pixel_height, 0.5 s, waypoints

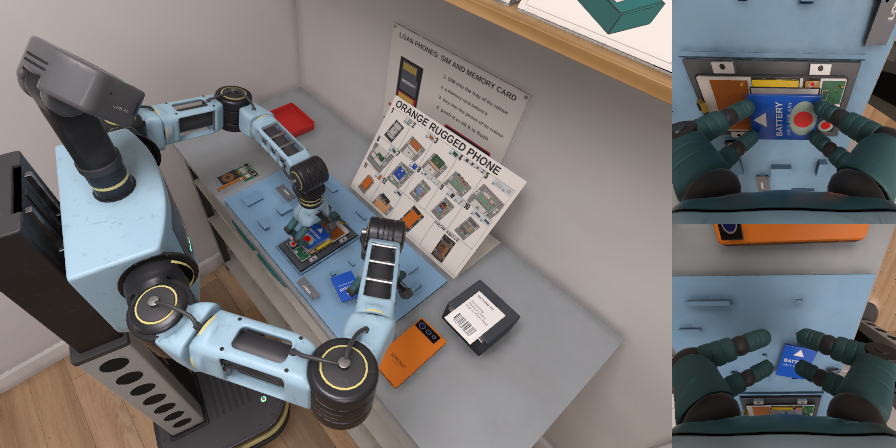R 96 827 462, -1 100 0, -79 0 -62, 21, tips 19 -19 109, 19 19 109, -19 19 109, -19 -19 109. L -55 850 649, 0 100 0, -78 0 -62, 55, tips 19 36 119, 19 -36 119, -19 -36 119, -19 36 119. Base. Camera 900, 0 78 63, 100 -1 0

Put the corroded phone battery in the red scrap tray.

R374292072500500500501t500500500i500500500m500500500r500500500 L306208062500442500485t500493499i500511498m500511498r500490498 B500500500
